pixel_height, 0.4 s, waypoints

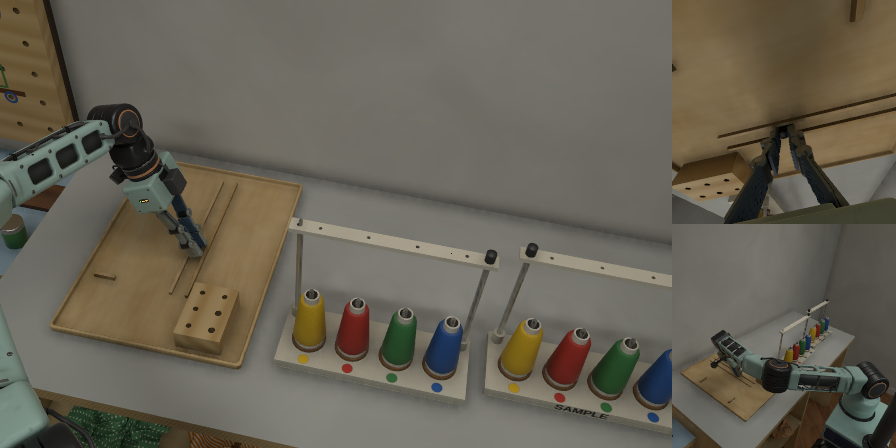R -204 993 894, 40 91 -8, 18 1 98, 15. Base. Camera 1028, 4 72 69, 100 -6 0

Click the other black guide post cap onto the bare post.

R207200176500488500485 B500500500
